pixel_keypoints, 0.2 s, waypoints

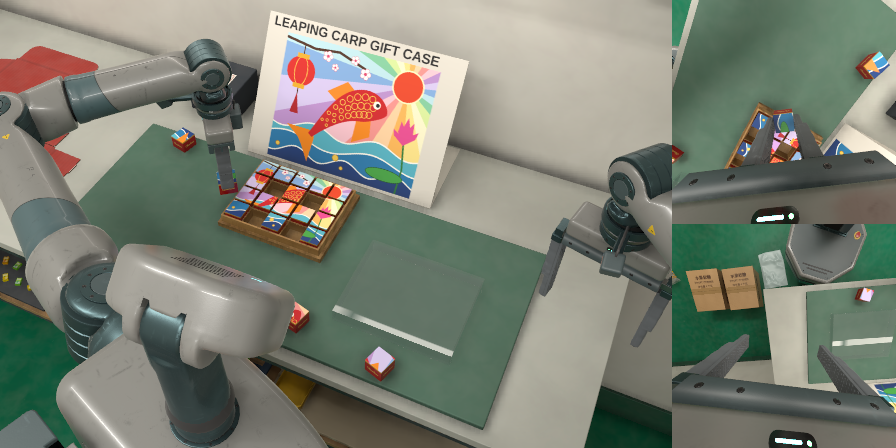R 359 120 1046, 1 66 75, -78 -46 41, 128. L -214 -96 1450, 1 65 76, -23 -73 64, 35. Base. Camera 1921, -1 -66 -75

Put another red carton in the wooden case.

R776546500 L414379475423434475418463477 B500500500
